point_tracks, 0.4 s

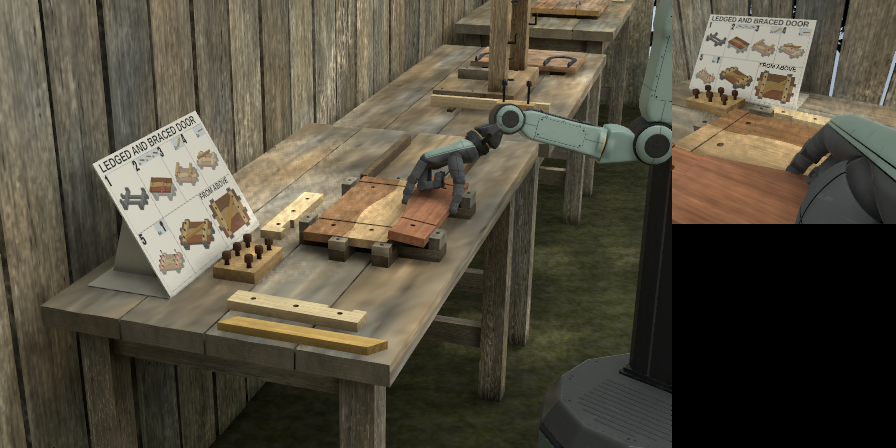R 214 -50 2351, -24 96 -15, -96 -21 21, 60, tips 19 4 149, 19 112 151, 8 55 76, -13 52 68. Base. Camera 870, -1 -93 -36
0: (441.6, 150.6, 2.370)
1: (447.0, 204.5, 2.343)
2: (412.4, 197.3, 2.360)
3: (0.019, 0.004, 0.149)
4: (0.019, 0.112, 0.151)
5: (0.008, 0.055, 0.076)
6: (-0.013, 0.052, 0.068)
base: (0.000, 0.000, 0.000)

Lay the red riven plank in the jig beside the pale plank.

0: (441.7, 155.5, 2.374)
1: (443.9, 208.6, 2.349)
2: (415.8, 202.7, 2.362)
3: (0.020, 0.026, 0.148)
4: (0.020, 0.090, 0.152)
5: (0.008, 0.054, 0.076)
